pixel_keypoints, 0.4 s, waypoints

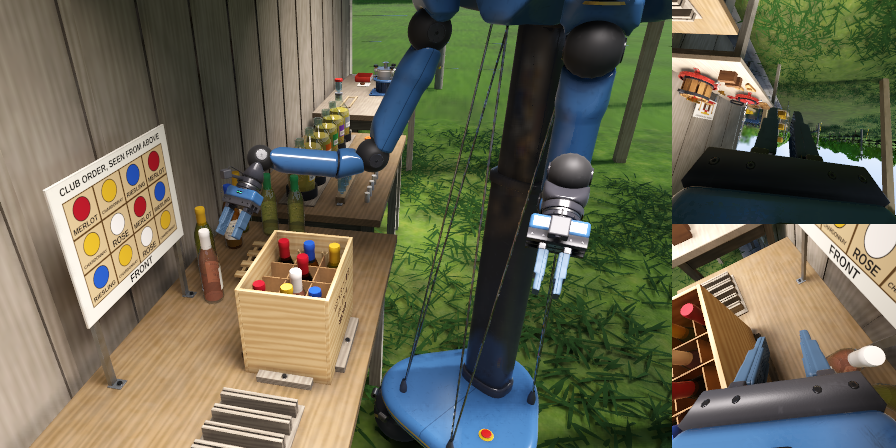R -287 21 1329, -35 91 -21, -86 -22 46, 44. L 351 107 825, -33 89 -33, 91 19 -38, 20. Base. Camera 922, -2 -88 -47

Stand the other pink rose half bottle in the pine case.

R382438552373499555357491555 L721499500 B500500500
